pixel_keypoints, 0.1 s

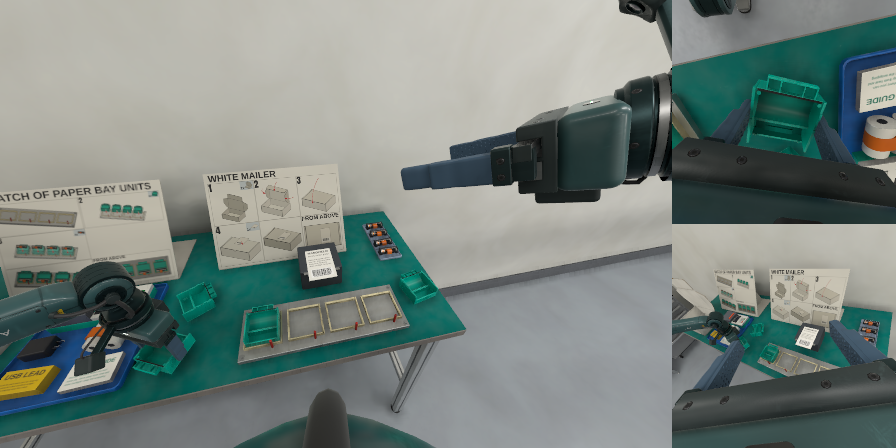R 115 -66 244, -67 -3 74, 69 -39 61, 110. L -370 266 479, -1 81 59, -98 -14 16, 75. Base. Camera 546, 0 -81 -59

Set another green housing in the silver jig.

R780363499 L291624463306669466338682471 B500500500
